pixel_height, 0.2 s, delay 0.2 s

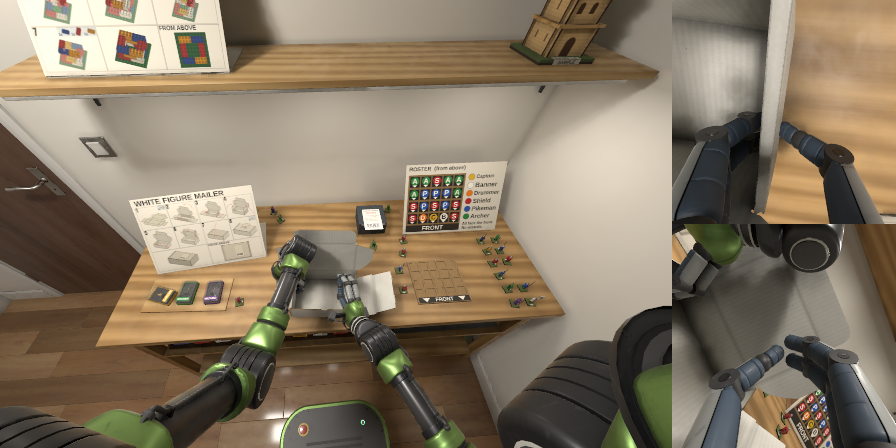R 18 732 386, -29 -4 96, 34 -94 6, 0, tips 0 -9 145, 12 9 146, -12 8 146. L -161 864 419, 7 100 -5, -100 7 -4, 3, tips 0 1 142, 12 -18 145, -12 -19 145. Base. Head -5 50. Camera 894, 0 76 64, 100 0 0

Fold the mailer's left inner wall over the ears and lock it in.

R331281181548451427503t500498500i500501501m500501501 L291287030500500500497t500481489i500518493m500519492
